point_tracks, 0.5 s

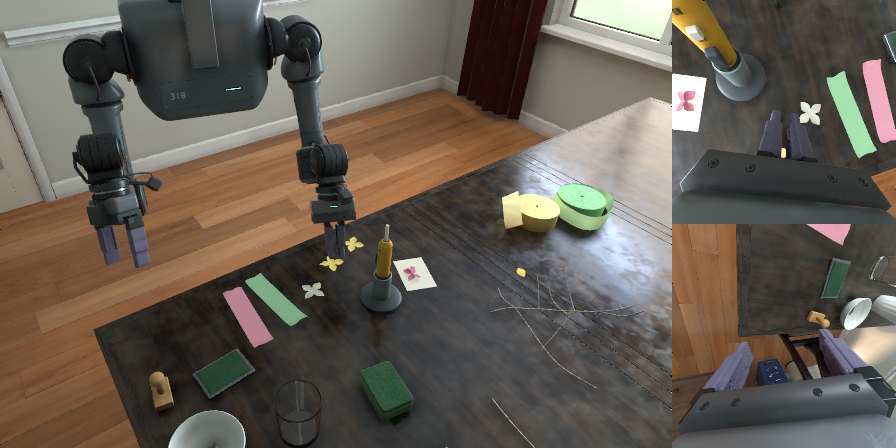R -408 67 975, 15 97 20, 80 0 -60, 94. L 0 64 1134, 8 99 15, -99 10 -14, 13. Base. Camera 828, 1 -79 -61
0: (111.1, 197.4, 0.951)
1: (110.1, 256.3, 1.010)
2: (142.1, 259.0, 0.941)
10: (331.0, 198.7, 1.117)
11: (328.1, 252.1, 1.132)
12: (342.2, 250.6, 1.136)
base: (0.000, 0.000, 0.000)

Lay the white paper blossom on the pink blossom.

0: (111.0, 197.4, 0.951)
1: (110.1, 256.3, 1.010)
2: (142.1, 259.0, 0.941)
10: (318.3, 211.0, 1.108)
11: (315.0, 264.7, 1.122)
12: (329.3, 263.2, 1.127)
